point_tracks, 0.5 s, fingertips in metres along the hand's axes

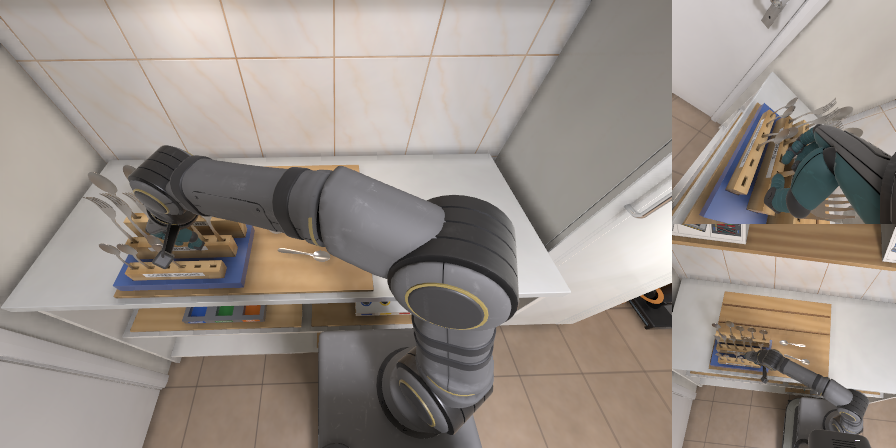R -273 39 488, 13 52 84, -95 -18 25, 9, tips 14 23 90, 15 53 91, 5 37 62. Base. Head -2 53. Camera 595, 0 -60 -80
0: (138.6, 207.1, 0.387)
1: (193.7, 245.9, 0.485)
2: (181.2, 242.8, 0.492)
3 thumb: (0.014, 0.023, 0.090)
4 index: (0.015, 0.053, 0.091)
5 middle: (0.005, 0.037, 0.062)
base: (0.000, 0.000, 0.000)
head: (-0.034, 0.927)

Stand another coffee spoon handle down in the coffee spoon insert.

0: (166.1, 213.6, 0.409)
1: (215.6, 243.0, 0.513)
2: (202.3, 245.8, 0.514)
3 thumb: (0.015, 0.025, 0.090)
4 index: (0.015, 0.053, 0.092)
5 middle: (0.006, 0.037, 0.063)
